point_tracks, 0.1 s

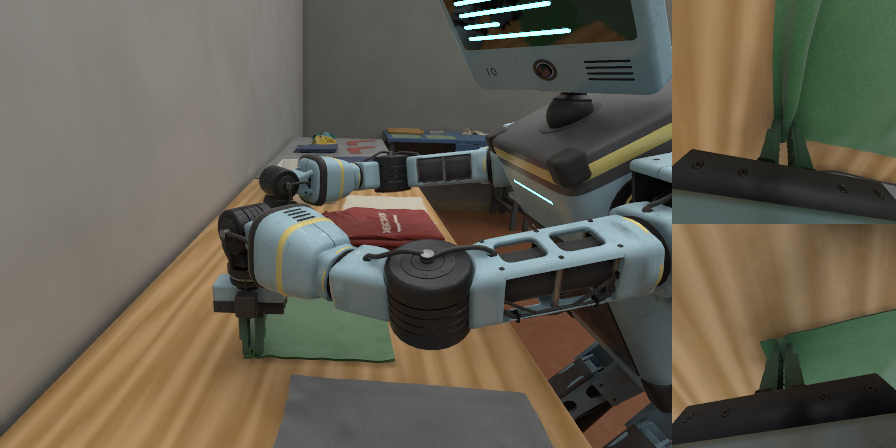R -132 106 1058, -2 96 29, 100 3 -3, 5. L -139 204 750, -2 95 30, 100 3 -2, 11. Base. Camera 441, 2 -95 -30
0: (278.6, 219.4, 1.023)
1: (274.2, 267.8, 1.058)
2: (284.5, 268.2, 1.057)
10: (249.6, 279.4, 0.714)
11: (261.5, 345.2, 0.750)
12: (243.1, 344.6, 0.750)
base: (0.000, 0.000, 0.000)

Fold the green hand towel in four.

0: (280.0, 215.5, 1.018)
1: (276.7, 264.2, 1.055)
2: (285.1, 264.5, 1.054)
10: (251.8, 272.9, 0.710)
11: (262.2, 339.2, 0.746)
12: (246.8, 338.7, 0.747)
